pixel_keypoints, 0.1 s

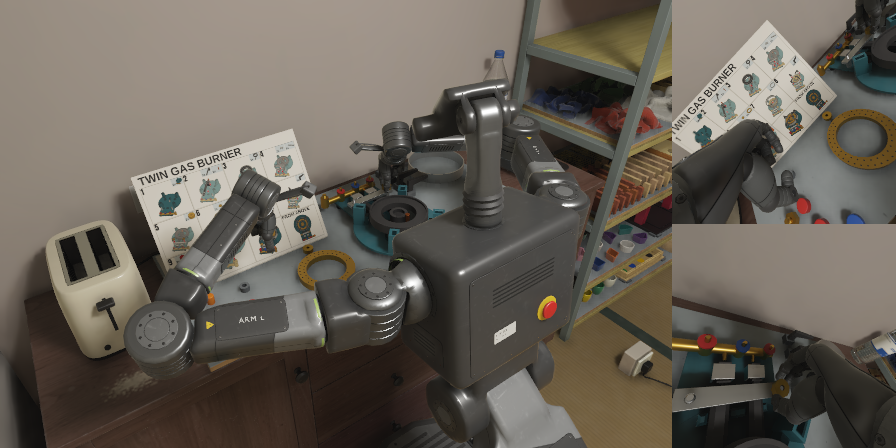R 144 -112 1450, 5 81 59, -1 -59 81, 20, tips 16 29 124, 24 63 125, 6 65 125, -10 40 65, -22 39 59. L -150 41 1117, 5 81 59, 28 55 -78, 16, tips 17 -25 107, 18 -69 107, 7 -43 74, -10 -40 66, -22 -39 59. Base. Camera 847, -5 -81 -59

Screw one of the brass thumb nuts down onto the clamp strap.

R549386500548444505549438495t504536483i497482493m499481491r500500498l500501498 L424458500433534498430518502t500500500i500500500m500500500r500500500l500500500 B500500500
